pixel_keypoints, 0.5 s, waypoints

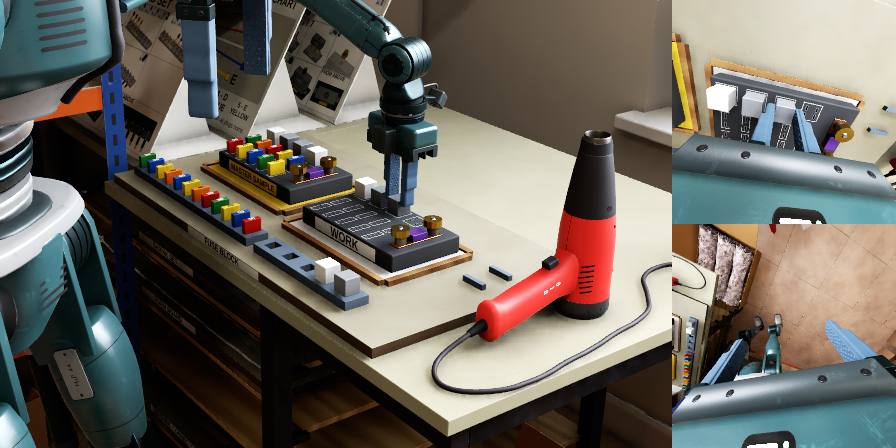R -81 -113 870, -1 92 40, -26 38 -89, 110. L 97 -45 1697, -1 91 41, 58 34 -74, 26. Base. Camera 1491, 1 -92 -40

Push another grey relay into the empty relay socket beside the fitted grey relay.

R395097502425251501368317502 L564362504565476509557470498 B500500500
